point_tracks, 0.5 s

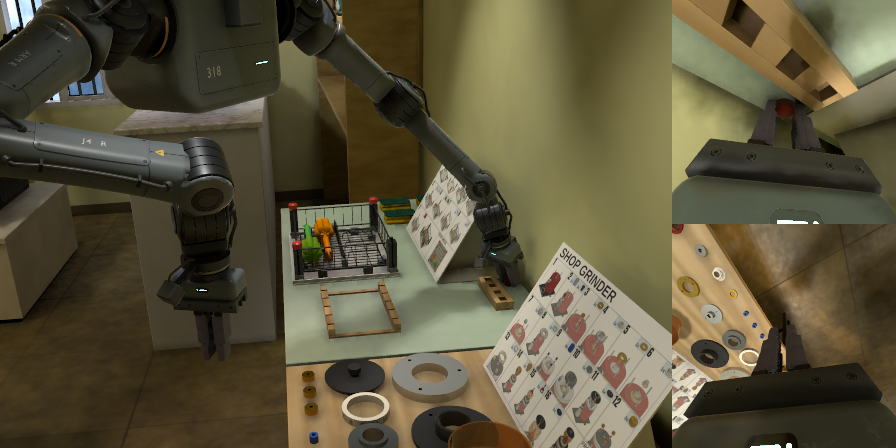R -177 184 961, 4 94 34, -98 -3 19, 12. L 452 142 1687, 37 77 53, -58 -25 77, 25. Base. Camera 742, -4 -94 -34
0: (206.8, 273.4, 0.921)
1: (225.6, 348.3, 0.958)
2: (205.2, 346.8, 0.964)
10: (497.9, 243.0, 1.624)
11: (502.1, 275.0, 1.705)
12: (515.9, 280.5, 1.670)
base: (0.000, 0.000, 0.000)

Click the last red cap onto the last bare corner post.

10: (497.4, 228.5, 1.604)
11: (505.5, 263.0, 1.675)
12: (511.6, 265.3, 1.660)
